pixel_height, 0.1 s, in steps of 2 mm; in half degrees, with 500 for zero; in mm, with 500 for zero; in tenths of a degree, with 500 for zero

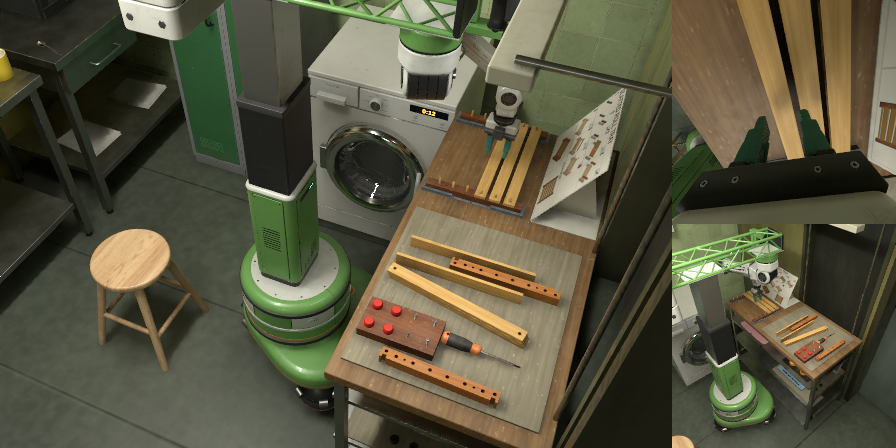R 499 1372 1582, 0 100 0, 89 0 -46, 44. Base. Camera 2311, -1 73 68, 100 1 0

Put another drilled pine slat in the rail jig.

R493159473500514500500 B500500500
